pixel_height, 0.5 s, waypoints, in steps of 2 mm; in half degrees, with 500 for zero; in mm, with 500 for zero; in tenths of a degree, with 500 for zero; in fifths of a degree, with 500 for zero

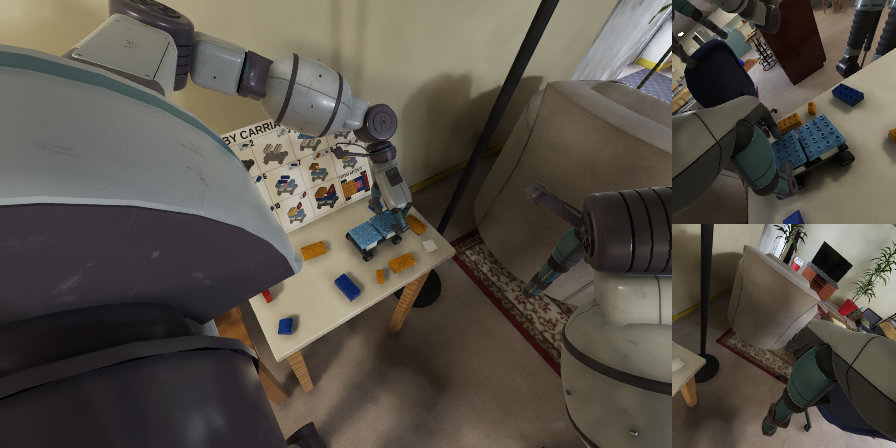R 381 457 246, 0 100 0, 85 0 52, 119, tips 21 -14 152, 30 130 154, 6 130 155. L 135 641 488, 1 100 -1, -53 2 85, 29, tips 24 -24 136, 24 -92 136, 8 -56 78. Base. Head 58 53. Camera 1456, 0 80 60, 100 0 0

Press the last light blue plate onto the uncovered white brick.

R559268500i500500500m500500500 L385221407499500500485t500493498i501507498m500500500 B500500500
